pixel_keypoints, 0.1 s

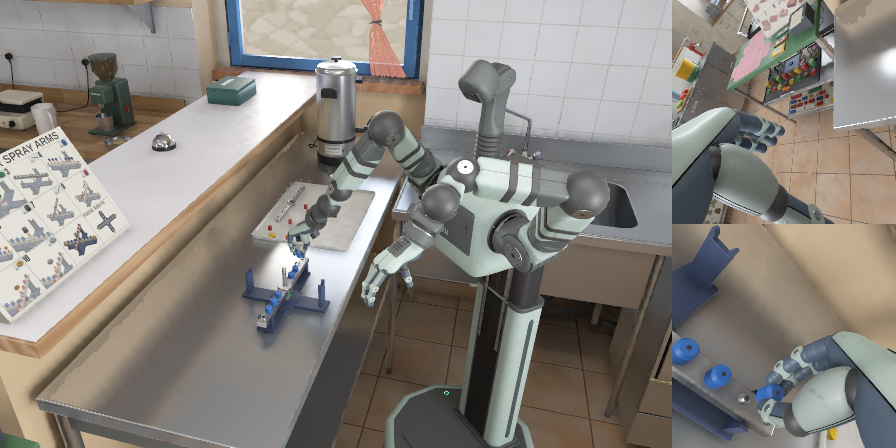R -112 85 1712, 1 87 49, -90 -20 38, 12, tips 13 26 104, 20 51 105, 5 51 105, -8 36 47. L 102 129 1106, 0 87 49, 90 -21 38, 81, tips 13 10 103, 18 -89 104, 3 -89 105, -11 -90 102. Base. Camera 1005, 0 -87 -49

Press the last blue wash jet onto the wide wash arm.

R461489500465541502460540499t501511497i499496499m500494497r500499501 L553518500572586500528606500
